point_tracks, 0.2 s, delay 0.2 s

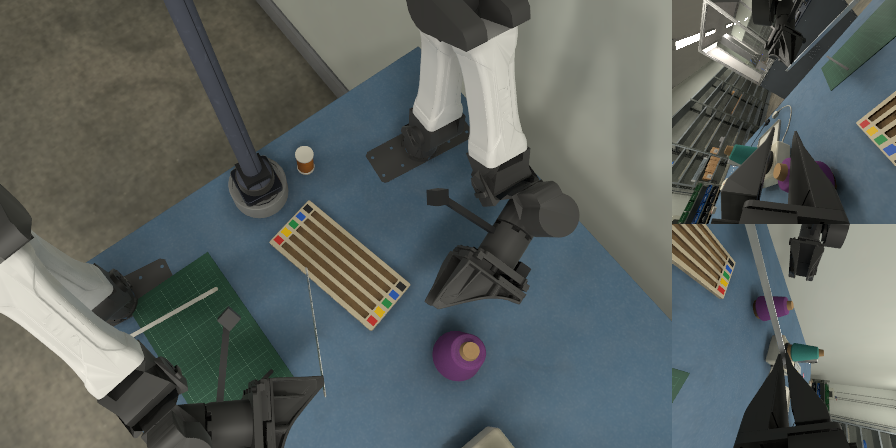R -29 211 734, 95 2 32, 31 -34 -89, 6. L 140 105 768, -55 83 -10, -21 -3 98, 24. Camera 1772, 0 -31 -95
0: (222.8, 387.2, 0.695)
1: (311.0, 381.4, 0.745)
2: (316.3, 379.7, 0.722)
10: (480.2, 226.8, 0.780)
11: (428.9, 295.2, 0.790)
12: (441.2, 300.3, 0.747)

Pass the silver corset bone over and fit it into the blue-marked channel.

0: (239.1, 387.2, 0.699)
1: (331.7, 379.4, 0.724)
2: (333.2, 378.5, 0.705)
10: (454.7, 231.5, 0.771)
11: (394.8, 294.2, 0.775)
12: (400.9, 294.4, 0.732)
